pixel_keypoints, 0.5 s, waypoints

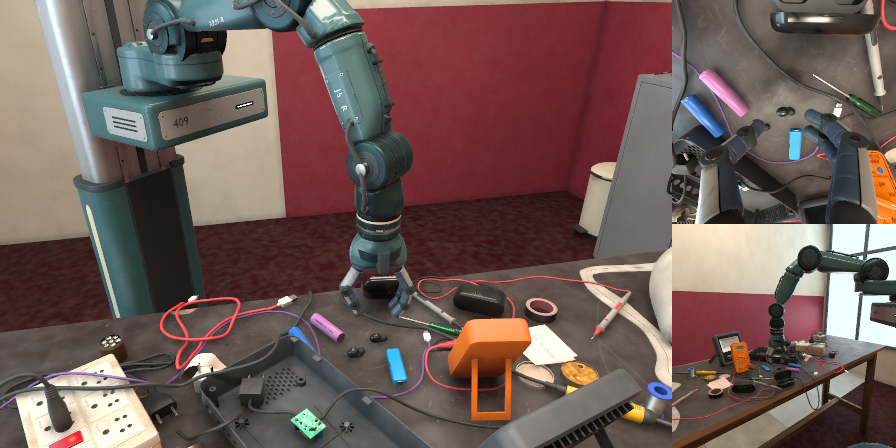R 60 123 698, 2 89 45, 99 -7 9, 39, tips 0 -27 122, 10 27 123, -10 27 123. Camera 477, -2 -90 -44

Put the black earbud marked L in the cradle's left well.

R541537504523645504557640503t500502500i500497500m500497500
